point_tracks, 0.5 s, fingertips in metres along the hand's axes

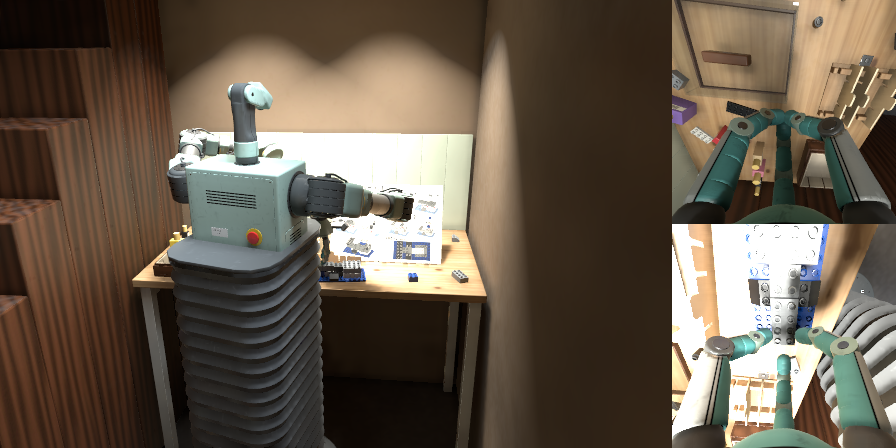R -57 120 1823, 1 94 34, -46 31 -83, 31, tips 0 -24 147, 20 12 147, -21 12 147. L -240 -45 1999, 2 94 35, 49 30 -82, 0, tips 0 8 146, 7 -3 147, -6 -4 147. Base. Camera 810, -1 -94 -34
0: (318.0, 225.1, 1.782)
1: (322.3, 254.4, 1.844)
2: (315.1, 259.7, 1.802)
3 thumb: (0.000, -0.024, 0.147)
4 index: (0.020, 0.012, 0.147)
5 middle: (-0.021, 0.012, 0.147)
10: (271.3, 181.5, 1.957)
11: (274.1, 212.2, 1.991)
12: (272.0, 210.7, 2.007)
13 thumb: (0.000, 0.008, 0.146)
14 index: (0.007, -0.003, 0.147)
15 middle: (-0.006, -0.004, 0.147)
base: (0.000, 0.000, 0.000)

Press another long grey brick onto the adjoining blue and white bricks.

0: (320.3, 225.1, 1.783)
1: (323.1, 255.4, 1.838)
2: (318.6, 258.7, 1.810)
3 thumb: (0.000, -0.014, 0.147)
4 index: (0.010, 0.006, 0.146)
5 middle: (-0.014, 0.007, 0.147)
10: (271.2, 181.5, 1.958)
11: (274.1, 212.2, 1.991)
12: (272.0, 210.7, 2.007)
13 thumb: (0.000, 0.004, 0.145)
14 index: (0.001, 0.001, 0.144)
15 middle: (-0.001, -0.001, 0.144)
